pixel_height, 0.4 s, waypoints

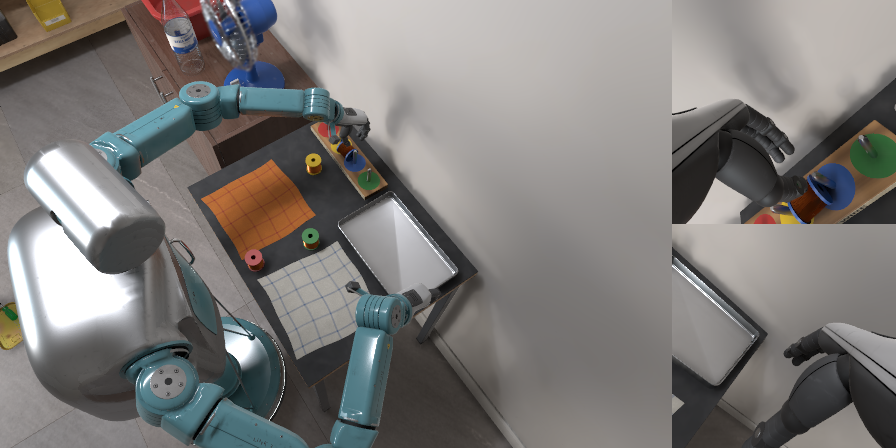R 145 1039 321, 0 100 0, 84 0 54, 96, tips 15 -12 123, 21 106 124, 4 106 125. L 36 1112 850, 1 100 -1, -85 1 -53, 29, tips 15 -25 124, 21 -69 126, 4 -69 125. Base. Camera 1250, -1 89 46, 100 2 0

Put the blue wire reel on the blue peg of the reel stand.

R407308211 L348136119469499466543t500522500i500479500m500479500
